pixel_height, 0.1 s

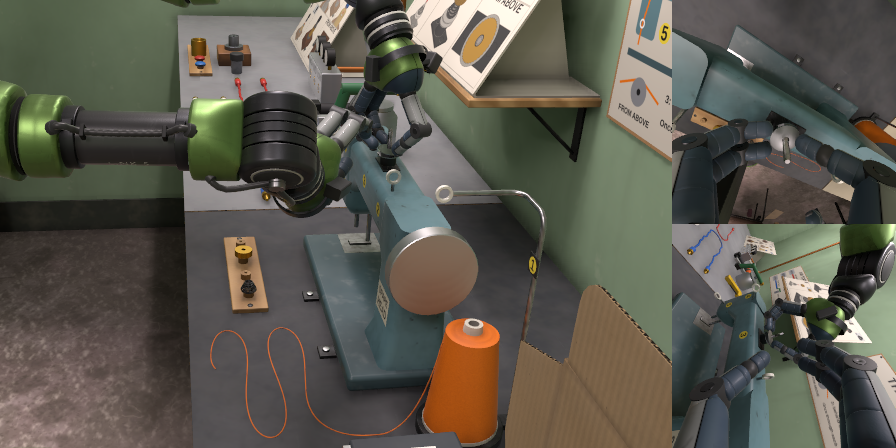R 35 351 938, 40 5 92, 21 -98 -4, 29, tips 0 -24 145, 12 23 146, -12 23 146. L 91 395 1043, 1 100 -5, 59 -5 -81, 21, tips 0 19 129, 12 -19 130, -12 -19 130. Base. Camera 618, 2 44 90, 100 -5 0

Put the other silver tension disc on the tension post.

R348147267500500500501t500500500i500500500m500500500 L387152223500500500517t500509501i500492501m500492501
